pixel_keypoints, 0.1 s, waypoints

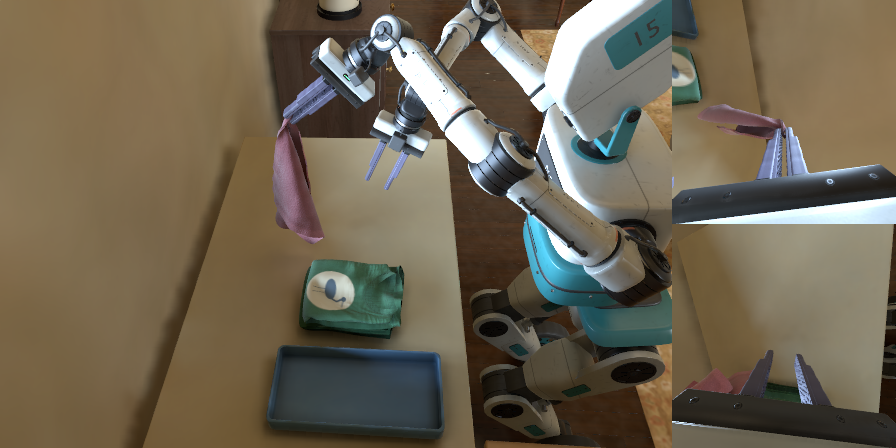R 105 -110 1326, -31 67 68, 90 44 -3, 40. L -88 -222 1099, -73 43 53, -68 -53 -50, 8. Base. Camera 1790, -5 -70 -72

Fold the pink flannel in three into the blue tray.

R566391485529428484545455481 L499284500452330501460340499 B500500500
